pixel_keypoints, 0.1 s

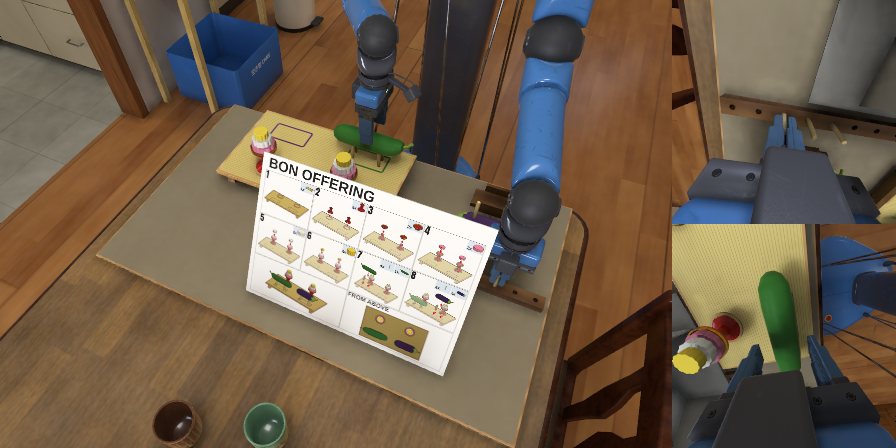R 83 -213 1060, 3 61 79, 44 -72 54, 64. L 318 101 929, 3 60 80, -90 -33 28, 7. Base. Camera 1595, -3 -60 -80

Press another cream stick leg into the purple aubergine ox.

R538289500 L677523500656573499666578501 B500500500
